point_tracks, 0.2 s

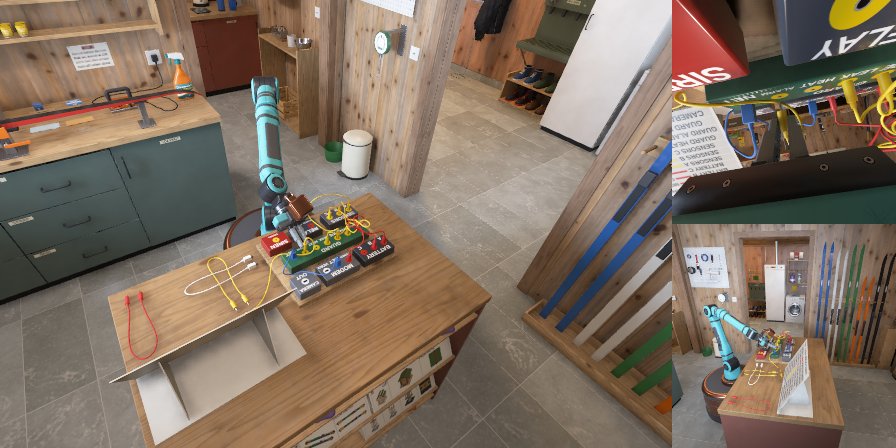R -112 65 1232, 50 85 -17, 80 -38 47, 12. Base. Camera 979, 4 -74 -67
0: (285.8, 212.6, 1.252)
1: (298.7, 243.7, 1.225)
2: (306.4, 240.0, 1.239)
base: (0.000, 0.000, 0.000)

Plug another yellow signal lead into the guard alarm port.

0: (286.1, 214.1, 1.257)
1: (300.3, 244.5, 1.232)
2: (305.1, 242.1, 1.242)
